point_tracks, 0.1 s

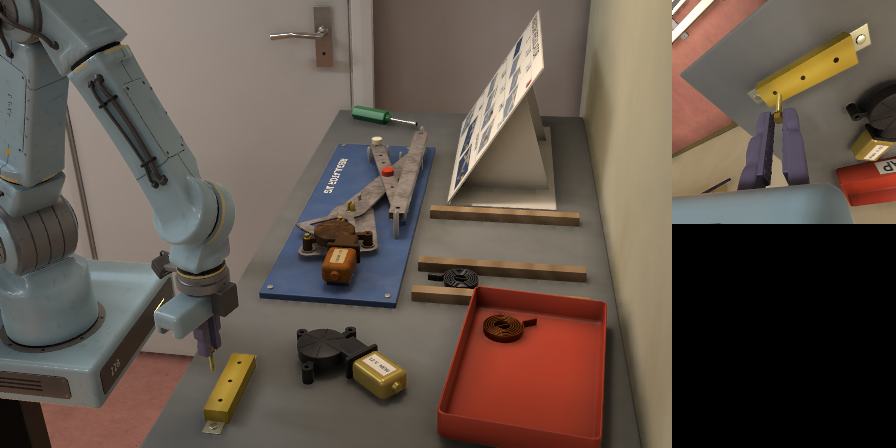R -168 158 1106, 4 89 45, 51 -41 76, 9. Base. Camera 727, -4 -89 -46
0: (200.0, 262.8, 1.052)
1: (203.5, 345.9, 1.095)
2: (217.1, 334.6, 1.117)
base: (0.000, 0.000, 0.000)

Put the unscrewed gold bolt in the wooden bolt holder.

0: (203.2, 270.5, 1.044)
1: (206.8, 351.0, 1.093)
2: (219.8, 345.2, 1.103)
